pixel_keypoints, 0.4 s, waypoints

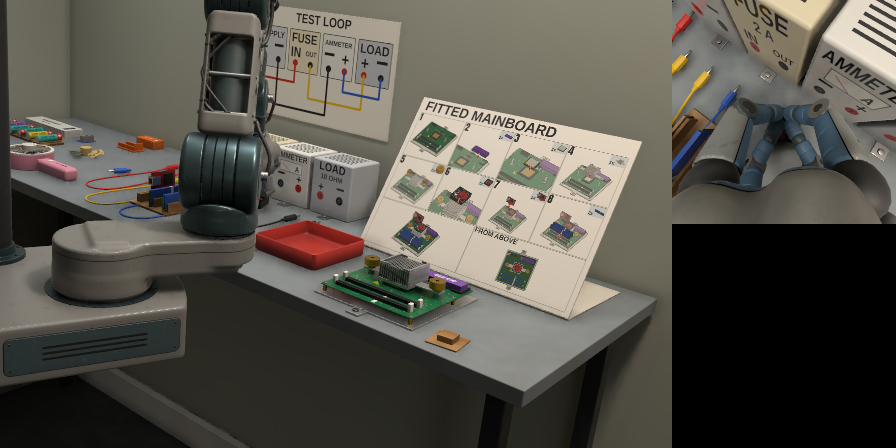R -167 -77 1681, -3 58 82, 62 65 -44, 7, tips 0 -13 156, 12 0 156, 0 13 156, -12 0 156. Base. Camera 469, 9 -95 -29

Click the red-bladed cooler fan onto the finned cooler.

R413392490414443489419454491t500501499i498500499m500499499r502500499 B500500500
